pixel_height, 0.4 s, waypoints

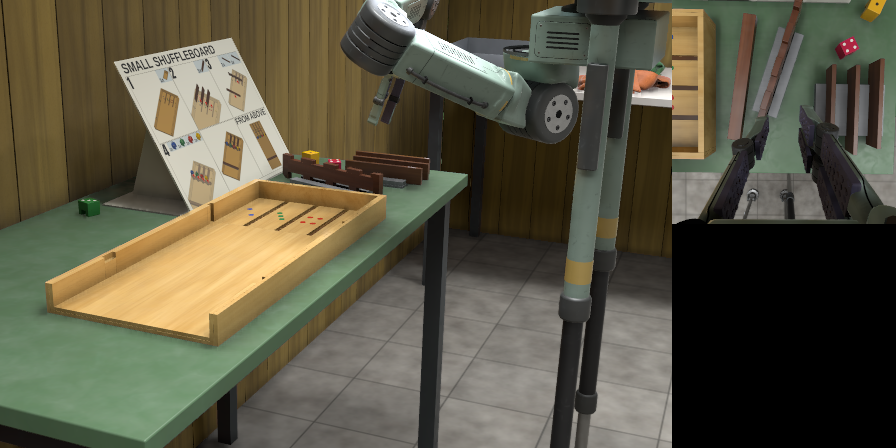R 92 372 1948, -29 95 13, 38 -1 92, 33. Base. Camera 543, 0 30 95, 100 -1 0

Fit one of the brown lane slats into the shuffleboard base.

R382121135504501513500 B500500500
